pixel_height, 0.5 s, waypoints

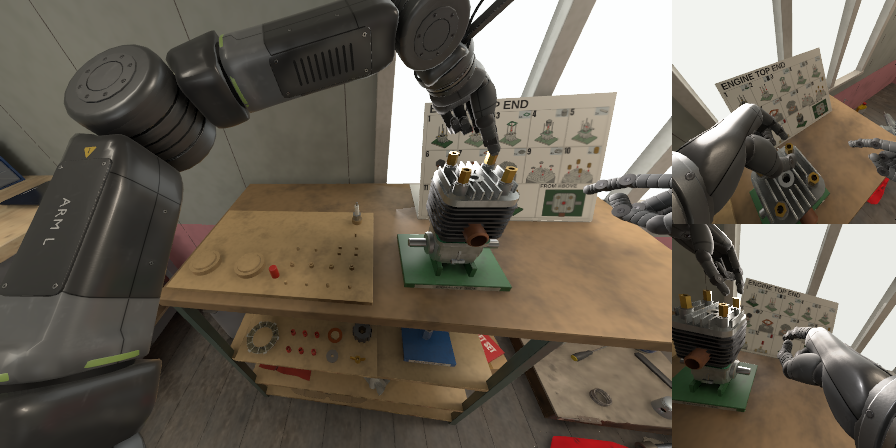R 358 231 232, -32 82 47, 30 -38 87, 0, tips 33 78 94, 29 110 121, 5 40 64, -10 38 59, -22 37 55. L 241 146 362, 50 84 -21, -41 2 -91, 15, tips 15 -26 124, 15 -68 126, 6 -44 74, -10 -40 66, -22 -39 60. Base. Head 25 30. Camera 410, -5 64 77, 100 8 0

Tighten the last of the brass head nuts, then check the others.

R608229179t500501500i500500500m500500500r500499500l500500500 L475148273492445454499t500500500i500500500m500500500l500500500
